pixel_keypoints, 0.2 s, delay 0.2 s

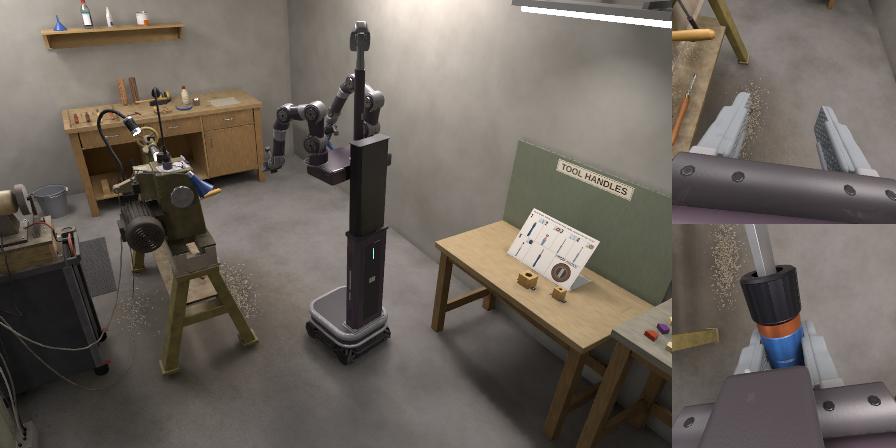R -72 -526 2977, -27 64 72, 75 -32 57, 35. L -394 -325 2775, -35 11 93, 91 -20 37, 66. Base. Camera 1524, 0 -87 -49

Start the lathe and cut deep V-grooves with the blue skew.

R493352499486375502489374495 L437409499439415499425418499 B567506586
